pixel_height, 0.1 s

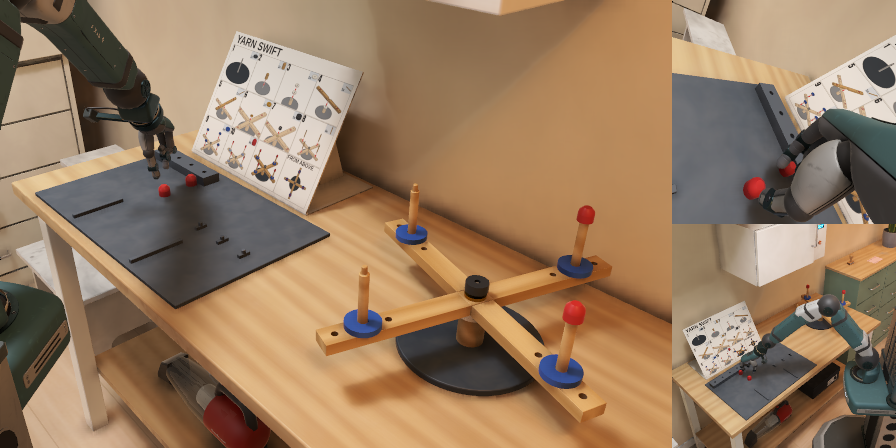R -349 584 1254, 0 100 0, 22 0 98, 17, tips 15 25 124, 16 69 125, 6 44 74. Base. Camera 655, 1 49 87, 100 -1 0

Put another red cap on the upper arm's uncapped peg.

R160168067500500500500t500500500i500500500m500500500 B500500500
